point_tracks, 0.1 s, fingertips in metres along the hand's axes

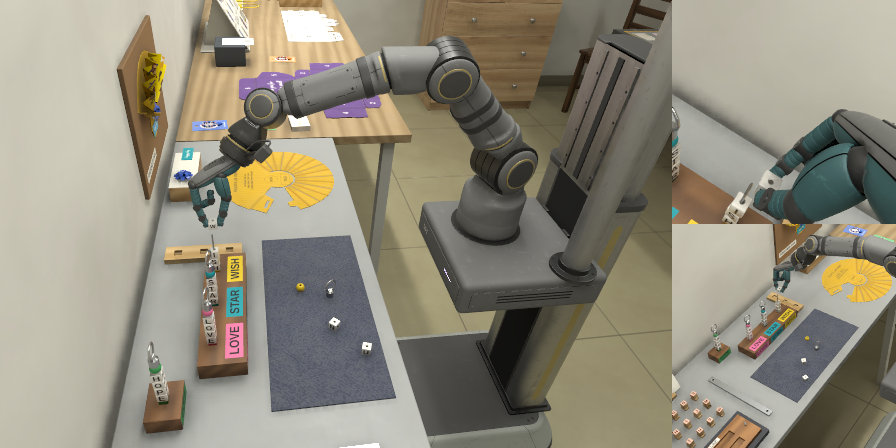R -220 -7 872, 1 96 29, -99 6 -15, 5, tips 14 25 105, 14 48 106, 6 38 53. Camera 665, 5 -80 -60
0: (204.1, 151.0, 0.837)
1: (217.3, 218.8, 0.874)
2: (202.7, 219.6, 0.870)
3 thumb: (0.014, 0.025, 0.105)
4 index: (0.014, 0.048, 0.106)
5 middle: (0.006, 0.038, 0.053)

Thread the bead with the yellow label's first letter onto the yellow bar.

0: (203.3, 154.7, 0.831)
1: (214.6, 222.9, 0.868)
2: (202.8, 223.4, 0.865)
3 thumb: (0.015, 0.038, 0.101)
4 index: (0.016, 0.036, 0.102)
